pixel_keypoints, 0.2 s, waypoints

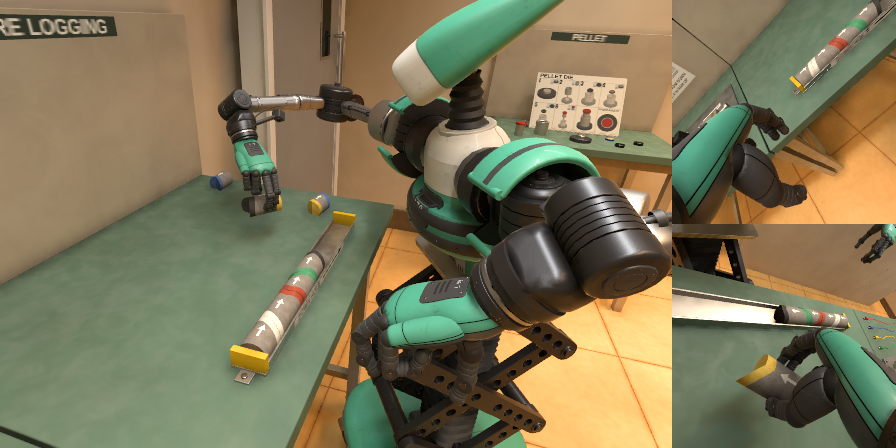R -165 -55 934, -4 89 45, 56 39 -73, 41, tips 15 19 124, 23 75 126, 6 75 125, -11 43 56, -22 42 51. L 81 151 408, -4 89 46, 89 23 -38, 68, tips 15 -5 125, 24 -88 126, 6 -89 125, -10 -40 66, -22 -39 59. Base. Camera 478, 4 -89 -45

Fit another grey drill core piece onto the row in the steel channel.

R451399465444472458459481476t502528492i499485497m500487496r500499500l500500500 L596575500625750498536698502t500500500i500500500m500500500r500500500l500500500
